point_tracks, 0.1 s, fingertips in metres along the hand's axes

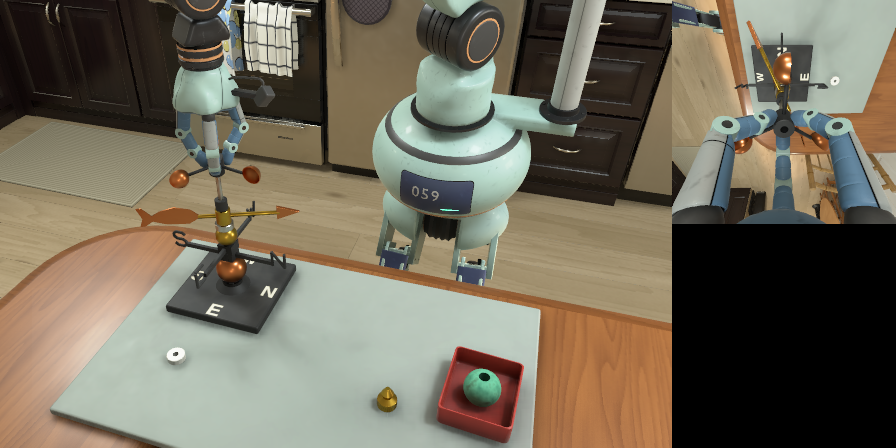R -180 -95 884, 0 81 58, -75 38 -54, 18, tips 0 -17 146, 14 9 146, -16 8 146. Base. Camera 720, -1 -81 -59
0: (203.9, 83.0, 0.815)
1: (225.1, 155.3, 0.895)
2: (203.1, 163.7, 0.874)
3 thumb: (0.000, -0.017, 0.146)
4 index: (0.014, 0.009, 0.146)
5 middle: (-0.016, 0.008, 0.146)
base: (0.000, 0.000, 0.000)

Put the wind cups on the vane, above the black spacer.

0: (203.4, 84.0, 0.817)
1: (220.4, 157.8, 0.893)
2: (207.2, 162.8, 0.880)
3 thumb: (0.000, -0.009, 0.142)
4 index: (0.006, 0.003, 0.142)
5 middle: (-0.004, 0.002, 0.141)
